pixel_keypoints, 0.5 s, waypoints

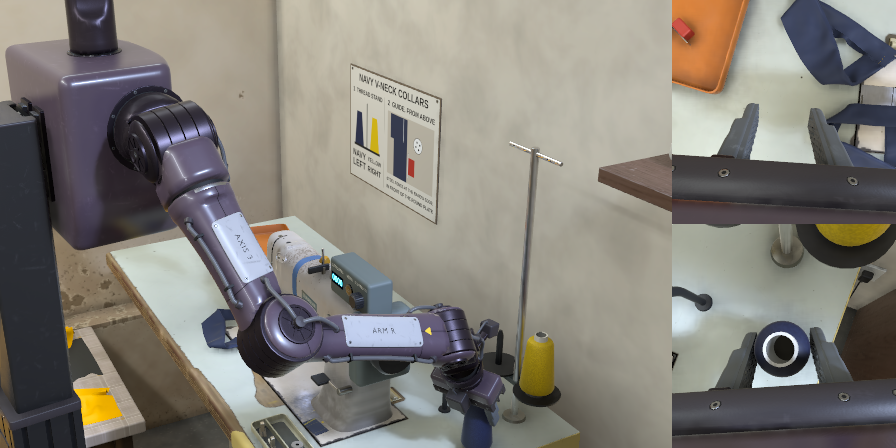R 247 325 1559, 31 65 70, 79 23 -56, 46. L -265 34 2060, 38 76 52, 47 32 -82, 45. Base. Camera 1724, -1 -93 -38

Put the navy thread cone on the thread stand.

R629679489631730487660747489 L359460500 B500500500
